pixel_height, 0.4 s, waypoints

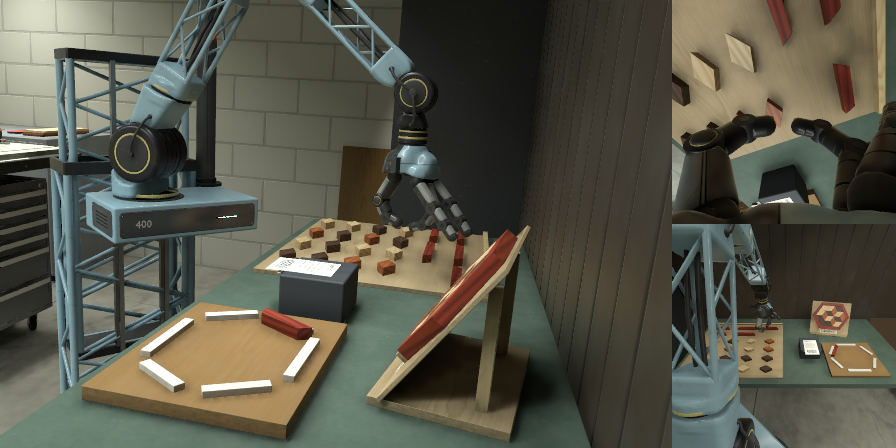R 162 258 1185, 0 100 -1, 77 -1 -64, 18, tips 0 -22 158, 30 124 157, 0 19 160, -30 125 157. Base. Camera 361, 1 21 98, 100 -6 0

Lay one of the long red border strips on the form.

R428231071501450500499t500501500i500500501m500500500r500499500 B500500500
